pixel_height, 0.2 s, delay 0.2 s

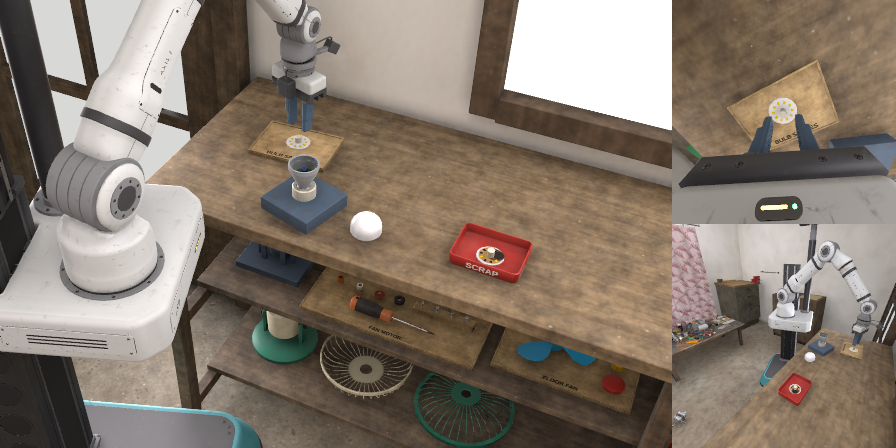R -57 987 1484, 0 100 -1, 72 0 -69, 32. Base. Camera 1051, 1 65 76, 100 -2 0

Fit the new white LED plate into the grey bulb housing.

R297124053500500500500 B500500500
